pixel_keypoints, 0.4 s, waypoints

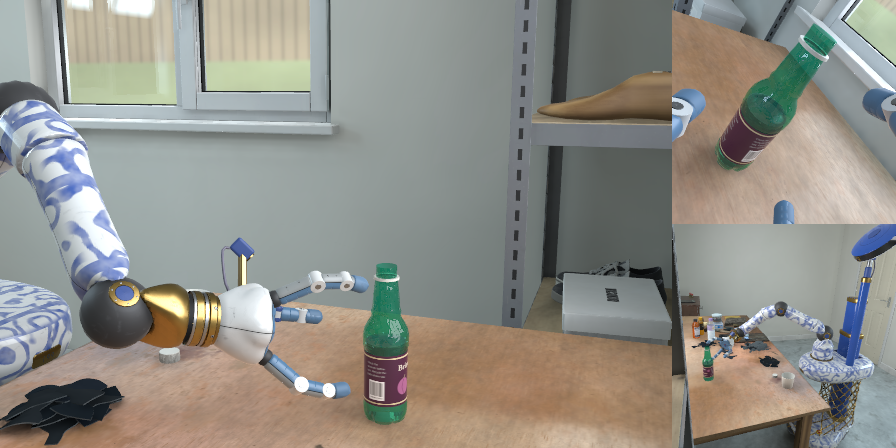R -1 125 857, 90 13 42, 41 11 -91, 122, tips 0 -69 146, 60 35 147, -60 34 147. Camera 1174, 0 -98 -20

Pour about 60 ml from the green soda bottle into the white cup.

R419663513490649509539693515t500500500i500500500m500500500
